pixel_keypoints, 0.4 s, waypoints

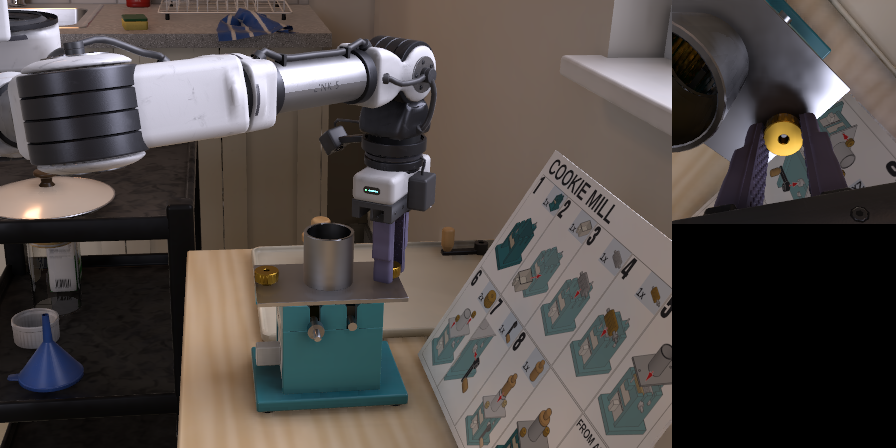R 60 48 1036, -2 94 35, 44 -31 84, 24. Base. Camera 554, 2 -94 -35

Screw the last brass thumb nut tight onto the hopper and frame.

R555409499535562514566558485 B499500500
